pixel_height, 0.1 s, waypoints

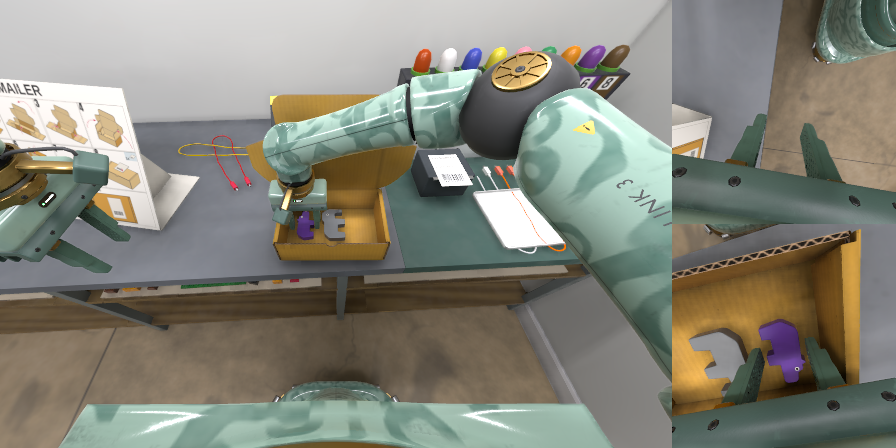R -74 442 318, 0 100 0, -100 0 -3, 47. L -323 286 159, 0 100 0, 0 0 -100, 40. Base. Head 0 54. Camera 469, 0 81 58, 100 0 0

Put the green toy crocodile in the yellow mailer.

R302211070500500500500 L107249183500499500500 B500500500 E498500
